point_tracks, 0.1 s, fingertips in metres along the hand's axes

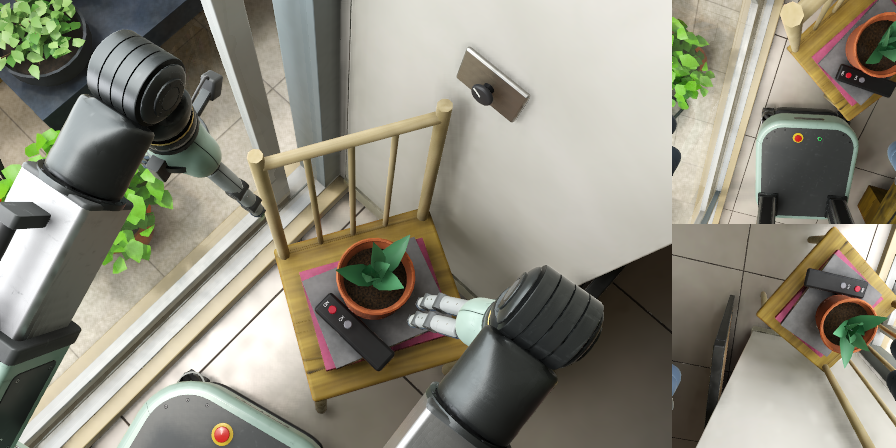R 162 136 692, 0 27 96, -88 -46 13, 126, tips 0 -75 146, 12 74 147, -12 74 147. L -161 -53 730, 0 27 96, 88 46 -13, 126, tips 0 75 145, 12 -74 147, -12 -74 147. Camera 1657, 0 -27 -96
0: (504.3, 331.4, 0.576)
1: (535.4, 373.0, 0.682)
2: (419.3, 310.9, 0.702)
3 thumb: (0.000, -0.075, 0.146)
4 index: (0.012, 0.074, 0.147)
5 middle: (-0.012, 0.074, 0.147)
10: (176.0, 138.7, 0.615)
11: (253.6, 206.3, 0.721)
12: (150.9, 151.9, 0.740)
13 thumb: (0.000, 0.075, 0.145)
14 index: (0.012, -0.074, 0.147)
15 middle: (-0.012, -0.074, 0.147)

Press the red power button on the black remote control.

0: (497.0, 334.0, 0.603)
1: (528.0, 373.7, 0.709)
2: (416.4, 313.8, 0.728)
10: (182.9, 149.2, 0.642)
11: (256.7, 212.9, 0.748)
12: (157.6, 160.2, 0.767)
